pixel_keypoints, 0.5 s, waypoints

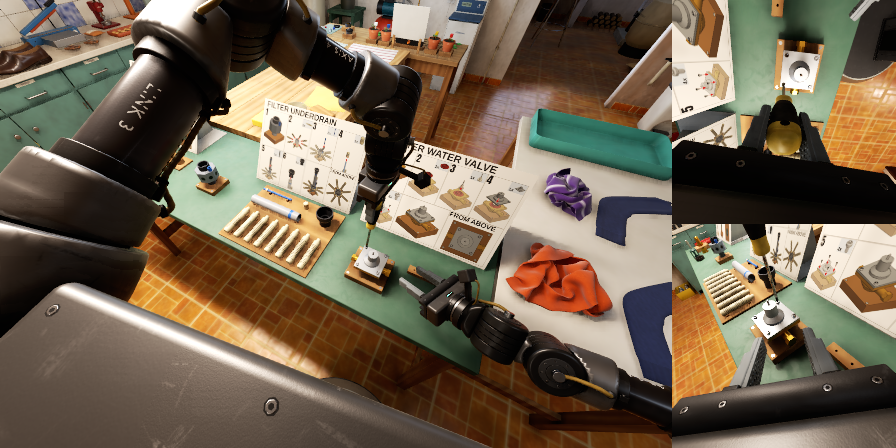R 189 132 625, -50 -33 80, 83 -43 34, 46. L 94 -30 623, 0 62 79, -58 64 -51, 33. Base. Camera 706, 0 -62 -79

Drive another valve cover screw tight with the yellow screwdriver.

R617621500 L543426503532484519540480485 B500500500
